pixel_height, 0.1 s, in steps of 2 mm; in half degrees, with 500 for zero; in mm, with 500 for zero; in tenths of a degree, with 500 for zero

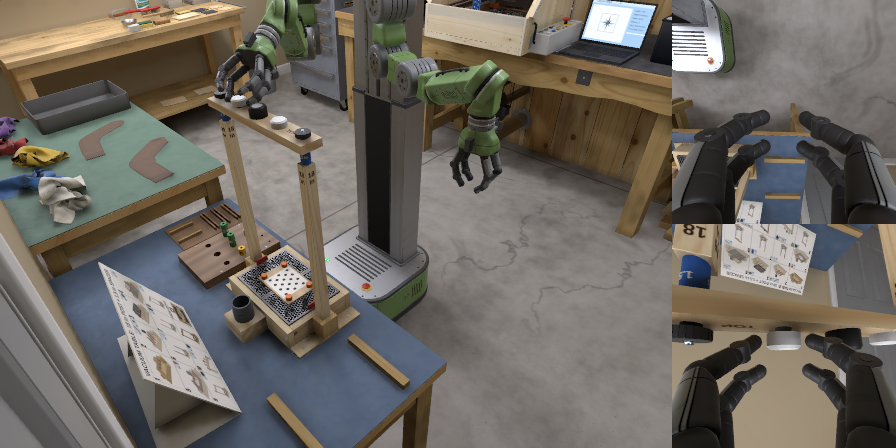R -254 384 1038, -41 51 -76, 88 -1 -48, 45, tips 19 -31 147, 18 30 147, -18 28 146, -18 -28 147. L 305 632 997, 0 100 0, 67 0 -75, 30, tips 18 23 147, 18 -23 147, -18 -23 147, -18 23 146. Base. Camera 1663, -4 60 80, 100 6 0

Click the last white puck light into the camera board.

R234090642500500500499t500500500i500500500m500501500r500499500 L473181516500500500499t500500500i500500500m500500500r500500500 B500500500
